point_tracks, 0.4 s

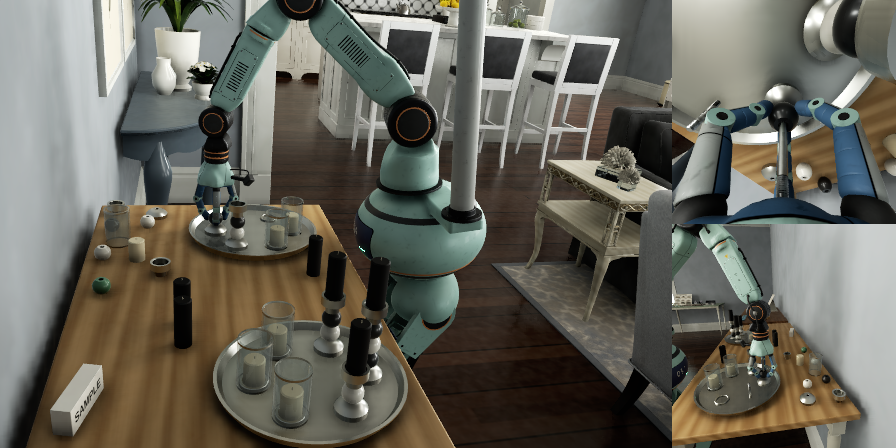R -307 -19 1513, -9 92 39, -74 20 -64, 29, tips 0 -22 146, 20 11 146, -19 12 146. Base. Camera 650, 9 -92 -39
0: (215.1, 170.9, 1.466)
1: (223.1, 213.6, 1.529)
2: (206.3, 217.4, 1.498)
3: (0.000, -0.022, 0.146)
4: (0.020, 0.011, 0.146)
5: (-0.019, 0.012, 0.146)
base: (0.000, 0.000, 0.000)

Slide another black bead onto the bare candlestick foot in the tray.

0: (215.2, 171.9, 1.467)
1: (220.6, 215.2, 1.525)
2: (208.8, 217.8, 1.503)
3: (0.000, -0.014, 0.143)
4: (0.010, 0.005, 0.142)
5: (-0.010, 0.006, 0.142)
